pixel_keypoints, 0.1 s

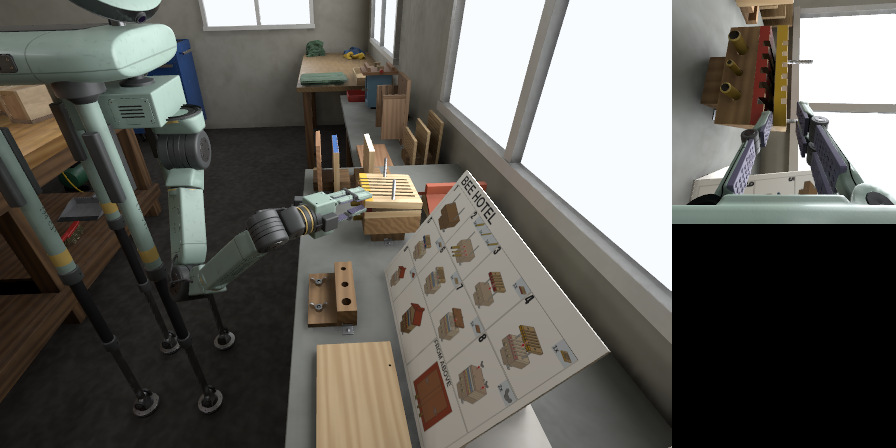R 56 -53 829, 79 -28 55, 7 -85 -52, 31. Base. Camera 568, -2 -83 -56

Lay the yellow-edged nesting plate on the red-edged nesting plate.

R475472504512476513517443509 B500500500
